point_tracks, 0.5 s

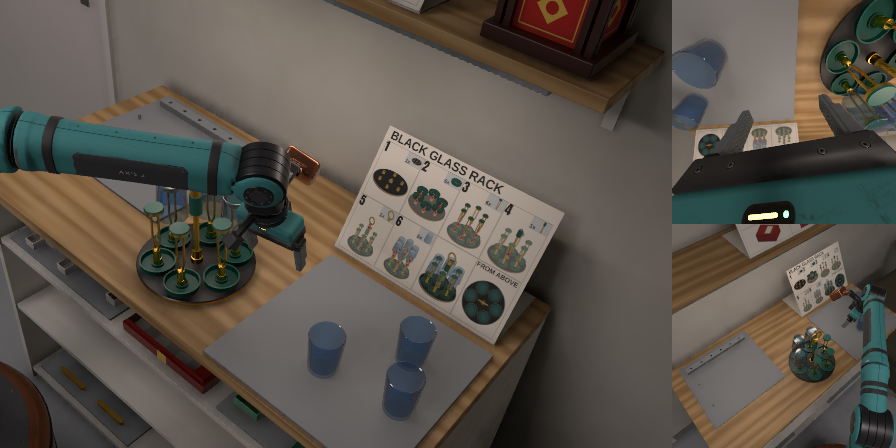R -109 52 1295, 3 58 81, -87 -38 30, 92. Base. Camera 1064, 11 -77 -63
0: (268.3, 212.7, 1.197)
1: (301.7, 263.7, 1.278)
2: (249.6, 239.7, 1.312)
base: (0.000, 0.000, 0.000)

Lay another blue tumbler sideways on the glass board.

0: (266.4, 310.5, 1.143)
1: (324.0, 341.1, 1.216)
2: (282.3, 303.4, 1.274)
